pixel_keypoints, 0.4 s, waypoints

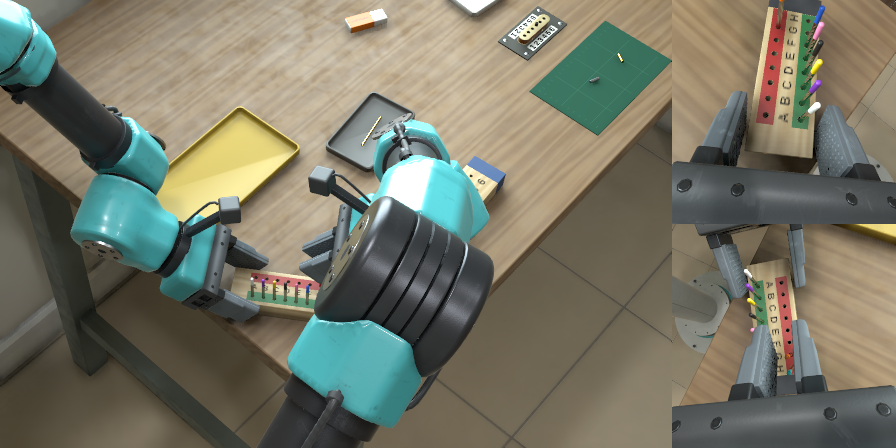R -21 45 1341, -73 32 60, 12 -81 58, 17. L -108 77 1379, 79 43 44, -13 81 -57, 59. Camera 2002, 5 -57 -82

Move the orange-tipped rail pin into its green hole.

R558506500480573500484536500 L331530500410611508416571492
